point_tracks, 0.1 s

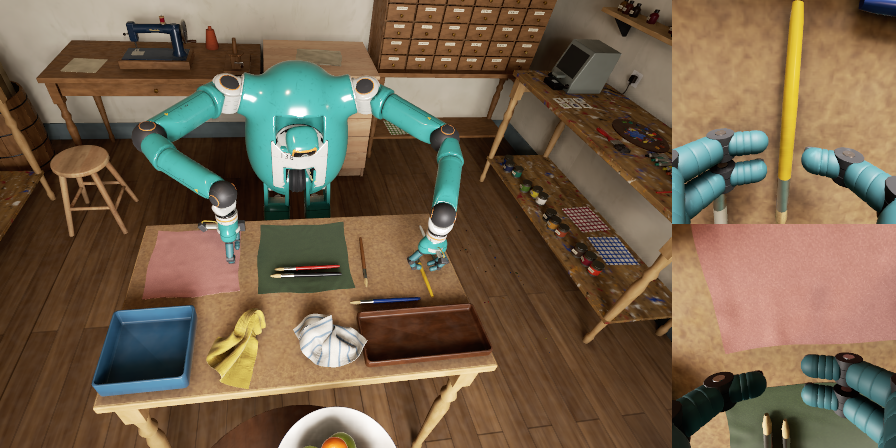R -312 91 1201, -6 72 69, -13 -69 71, 24, tips 0 -21 130, 12 20 131, -12 20 131. L 290 145 1296, -8 73 68, -98 6 -18, 23, tips 0 21 129, 12 -19 130, -12 -19 131. Base. Camera 1000, 7 -72 -69
0: (227.4, 224.5, 1.118)
1: (231.8, 258.3, 1.185)
2: (232.7, 247.6, 1.216)
3: (0.000, -0.021, 0.130)
4: (0.012, 0.020, 0.131)
5: (-0.012, 0.020, 0.131)
10: (432.4, 241.9, 1.215)
11: (417.2, 267.9, 1.292)
12: (429.5, 266.8, 1.300)
13: (0.000, 0.021, 0.129)
14: (0.012, -0.019, 0.130)
15: (-0.012, -0.019, 0.131)
base: (0.000, 0.000, 0.000)

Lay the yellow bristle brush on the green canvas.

0: (227.4, 224.5, 1.118)
1: (231.8, 258.4, 1.185)
2: (232.7, 247.6, 1.216)
4: (0.012, 0.019, 0.131)
5: (-0.012, 0.019, 0.131)
10: (431.8, 242.9, 1.217)
11: (416.6, 268.8, 1.295)
12: (429.0, 267.8, 1.303)
13: (0.000, 0.022, 0.130)
15: (-0.012, -0.019, 0.130)
